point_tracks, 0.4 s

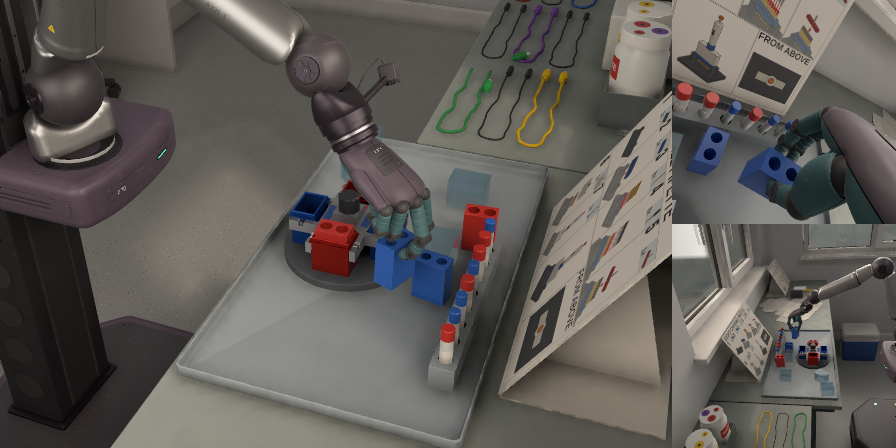R 75 20 1086, 0 82 58, 75 38 -54, 23, tips 15 29 124, 24 67 125, 5 67 125, -10 42 56, -22 41 51. Base. Camera 778, -1 -82 -58
0: (399.1, 156.4, 1.016)
1: (382.0, 232.6, 1.098)
2: (409.0, 246.1, 1.074)
3: (0.015, 0.029, 0.124)
4: (0.024, 0.067, 0.125)
5: (0.005, 0.067, 0.125)
6: (-0.010, 0.042, 0.056)
7: (-0.022, 0.041, 0.051)
base: (0.000, 0.000, 0.000)

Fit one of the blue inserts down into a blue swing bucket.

0: (394.0, 102.0, 1.089)
1: (380.6, 180.3, 1.164)
2: (400.5, 185.1, 1.154)
3: (0.019, 0.059, 0.112)
4: (0.022, 0.050, 0.120)
5: (0.005, 0.051, 0.119)
7: (-0.021, 0.041, 0.051)
